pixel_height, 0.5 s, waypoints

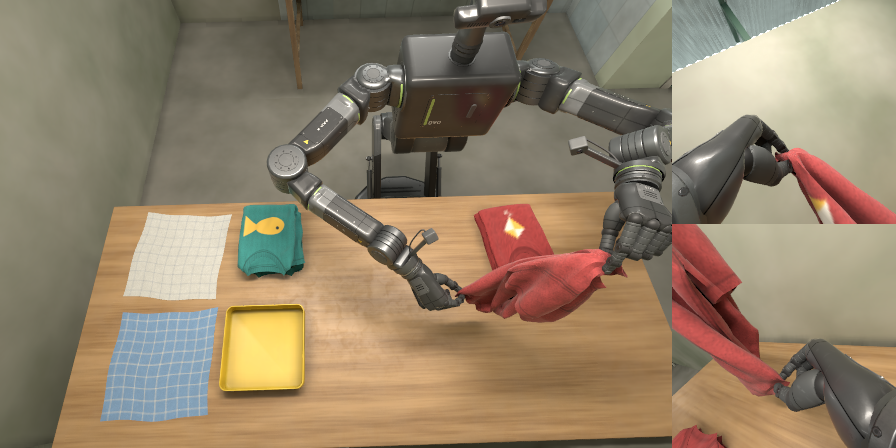R 289 859 213, 81 58 7, 12 -4 -99, 0, tips 16 38 123, 16 54 124, 7 45 63, -10 43 56, -22 42 51. L 421 545 182, -33 58 -74, 20 81 55, 0, tips 16 -39 123, 16 -56 125, 7 -45 63, -10 -43 56, -22 -42 51. Base. Camera 1074, -1 91 42, 100 1 0

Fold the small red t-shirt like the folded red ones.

R434295241492501518500t500511496i502490496m500500500r500500500l501499502 L596266512509498500500t500489496i502512496m500500500r500500500l501501500 B500500500
